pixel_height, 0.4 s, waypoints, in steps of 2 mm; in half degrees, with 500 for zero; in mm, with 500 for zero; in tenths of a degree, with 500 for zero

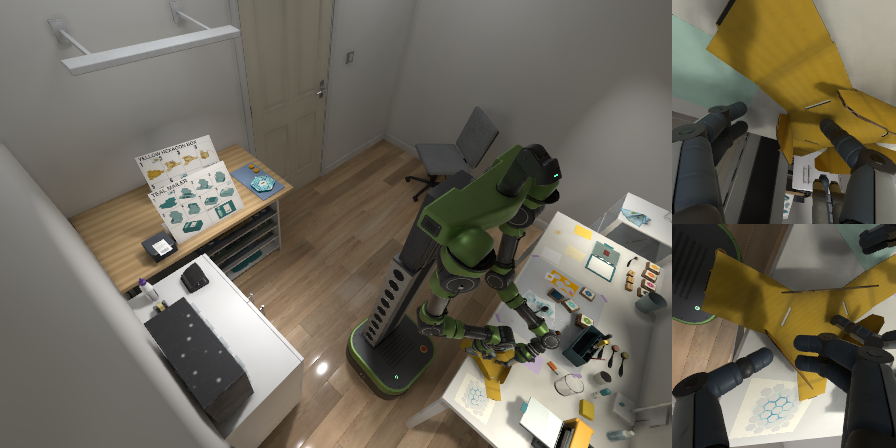R 829 1466 491, 30 95 -5, 94 -30 -16, 20, tips 0 -19 130, 12 18 130, -12 18 130. L 953 1495 519, -42 86 29, -43 9 -90, 80, tips 0 49 146, 12 -48 147, -12 -48 147. Base. Camera 2278, 7 76 65, 100 -10 0

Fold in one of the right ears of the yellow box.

R478355402500500500501t500499500i500500500m500500500 L498352389502500499506t500506500i500500500m500500500 B500500500
